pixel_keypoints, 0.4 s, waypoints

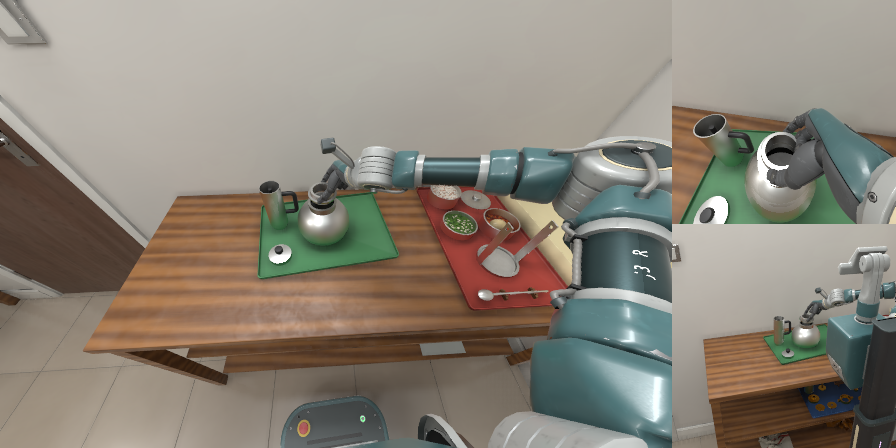R -37 -94 626, -57 50 65, 7 -76 65, 40, tips 16 11 125, 16 88 127, 7 45 63, -10 43 56, -22 42 51. Camera 1363, 0 -66 -75

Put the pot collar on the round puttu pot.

R510413515485464522486448506t502524497i501473497m500500500r500500500l500499501
